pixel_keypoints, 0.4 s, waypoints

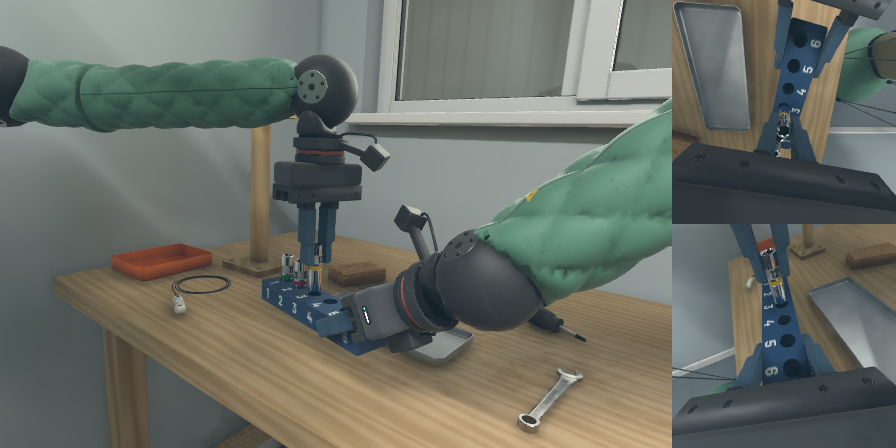R 11 119 511, -57 35 74, 77 -8 63, 50. L -27 40 558, -5 98 18, -77 8 -63, 17. Camera 282, 5 -98 -18

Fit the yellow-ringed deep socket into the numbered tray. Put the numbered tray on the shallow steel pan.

R577612499488651506525634494 L483410501473547511485544491
